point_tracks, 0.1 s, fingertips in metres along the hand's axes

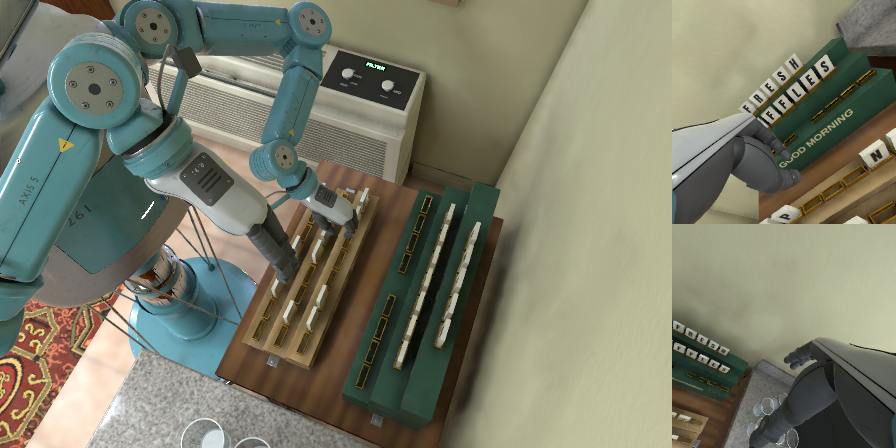R -99 14 568, 2 45 89, 80 53 -28, 96, tips 15 -12 123, 21 106 124, 4 106 125. L 7 16 1053, 13 48 87, -94 -21 26, 8, tips 15 -30 124, 16 -63 126, 6 -43 74. Base. Camera 1148, -2 -45 -89
0: (223.3, 178.6, 0.461)
1: (208.3, 208.3, 0.585)
2: (286.5, 264.5, 0.552)
3 thumb: (0.015, -0.012, 0.123)
4 index: (0.021, 0.106, 0.124)
5 middle: (0.004, 0.106, 0.125)
10: (330.2, 200.6, 0.949)
11: (331.7, 229.5, 1.056)
12: (344.7, 232.5, 1.049)
13 thumb: (0.015, -0.030, 0.124)
14 index: (0.016, -0.063, 0.126)
15 middle: (0.006, -0.043, 0.074)
base: (0.000, 0.000, 0.000)

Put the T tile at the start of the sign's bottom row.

0: (223.3, 178.6, 0.461)
1: (208.3, 208.3, 0.585)
2: (286.5, 264.6, 0.552)
10: (321.4, 193.1, 1.000)
11: (323.5, 221.2, 1.108)
12: (335.8, 224.0, 1.100)
15 middle: (0.006, -0.043, 0.073)
